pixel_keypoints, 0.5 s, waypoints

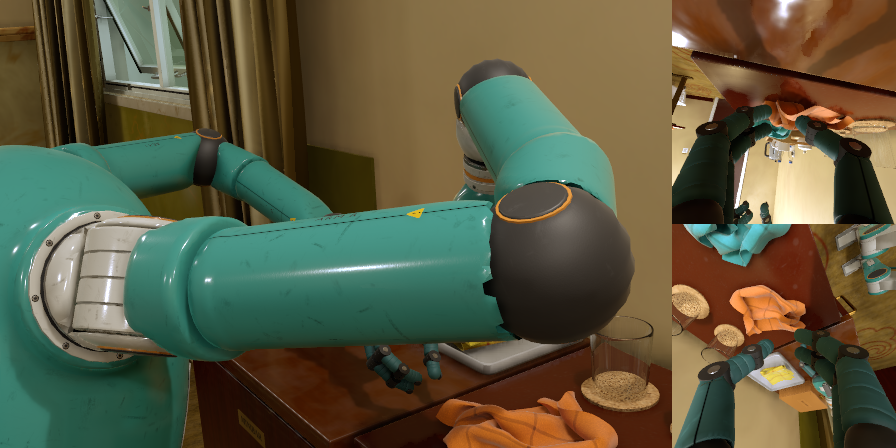R 172 83 835, 11 85 51, -99 12 0, 22, tips 0 -20 145, 12 19 146, -12 19 147. L 113 199 1019, 49 76 -43, 78 -16 61, 25, tips 0 21 145, 12 -21 146, -12 -21 146. Base. Camera 520, -7 -96 -26

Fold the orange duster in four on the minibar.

R656469500673608500639614500t500500500i500500500m500500500 L539650466600753488585767472t500502501i500499500m500499500 B500500500
